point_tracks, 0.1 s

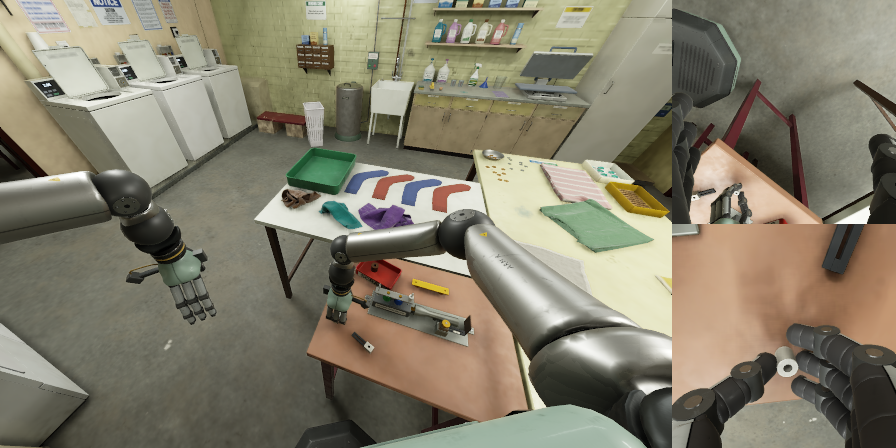R 13 311 782, -2 77 64, -33 60 -73, 12, tips 0 -14 144, 23 11 146, 0 16 147, -23 12 145. L -351 169 582, 0 72 69, -41 -63 66, 126, tips 0 76 145, 23 -74 147, 0 -74 147, -23 -74 147. Base. Camera 1655, 0 -73 -69
0: (339.8, 292.6, 0.705)
1: (340.1, 308.2, 0.793)
2: (337.1, 316.4, 0.770)
3: (0.000, -0.014, 0.144)
4: (0.023, 0.011, 0.146)
5: (0.000, 0.016, 0.147)
6: (-0.023, 0.012, 0.145)
10: (177.3, 260.1, 0.498)
11: (199.7, 266.7, 0.630)
12: (200.3, 313.4, 0.533)
13: (0.000, 0.076, 0.145)
14: (0.023, -0.074, 0.147)
15: (0.000, -0.074, 0.147)
16: (-0.023, -0.074, 0.147)
base: (0.000, 0.000, 0.000)

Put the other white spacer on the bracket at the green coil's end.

0: (339.6, 290.5, 0.698)
1: (339.3, 307.9, 0.782)
2: (337.4, 313.0, 0.767)
3: (0.000, -0.010, 0.143)
4: (0.023, 0.010, 0.145)
5: (0.000, 0.011, 0.145)
6: (-0.023, 0.011, 0.145)
10: (177.3, 260.2, 0.498)
11: (199.7, 266.8, 0.629)
12: (200.2, 313.5, 0.533)
